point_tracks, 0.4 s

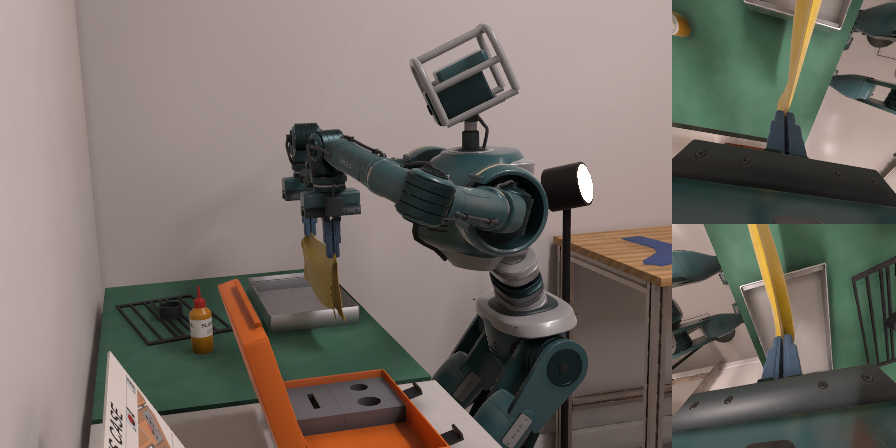R -58 14 1901, 4 98 18, -97 8 -22, 2. L -7 54 1678, 5 98 18, 97 -9 21, 2. Base. Camera 569, -4 -98 -19
0: (306.8, 176.1, 1.879)
1: (313.8, 229.0, 1.903)
2: (304.1, 229.7, 1.898)
10: (328.7, 190.1, 1.657)
11: (337.1, 249.6, 1.681)
12: (326.2, 250.7, 1.676)
base: (0.000, 0.000, 0.000)

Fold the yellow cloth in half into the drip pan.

0: (311.6, 171.1, 1.984)
1: (318.5, 221.1, 2.008)
2: (309.8, 221.9, 2.004)
10: (333.1, 184.0, 1.762)
11: (340.6, 240.0, 1.787)
12: (331.1, 240.9, 1.783)
